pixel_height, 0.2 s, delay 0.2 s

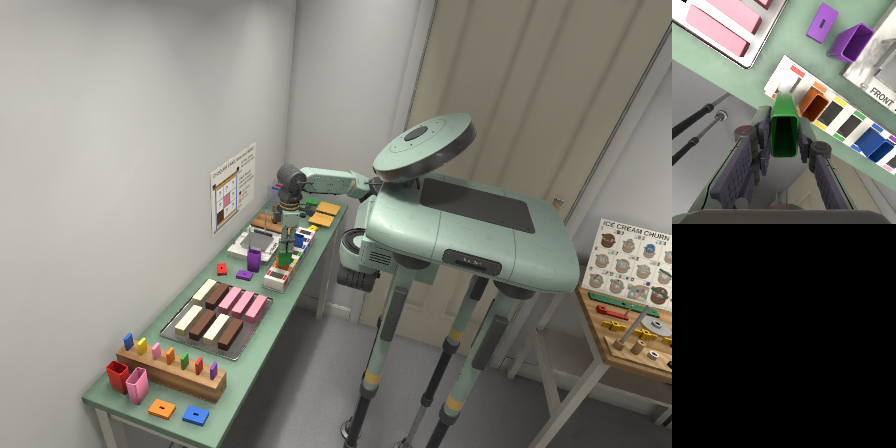R -59 763 1057, 0 100 0, -30 0 95, 25. Base. Camera 947, 8 53 85, 99 -14 0

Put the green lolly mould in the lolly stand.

R291228186501534500496
